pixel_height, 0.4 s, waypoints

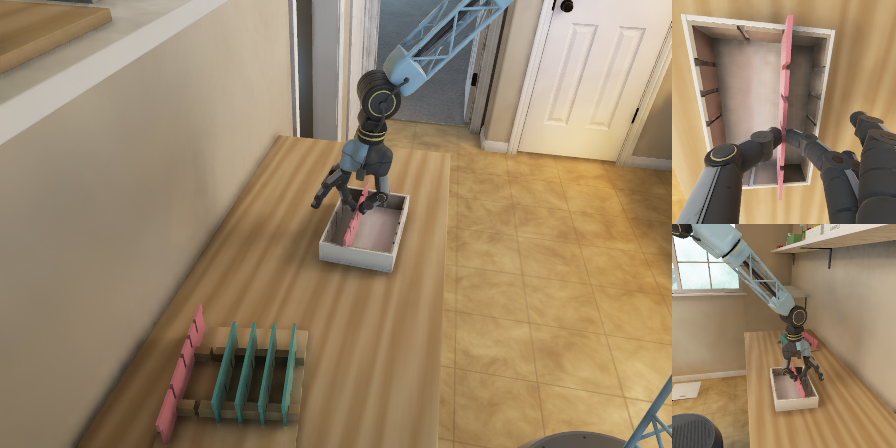R 64 679 996, -11 99 2, -96 -11 25, 0, tips 0 -13 175, 30 95 176, 0 9 177, -30 95 176. Base. Camera 757, 1 60 80, 100 -2 0

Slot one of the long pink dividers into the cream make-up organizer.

R357205076500500500502t500498500i500500500m500501500r500500500 B500500500
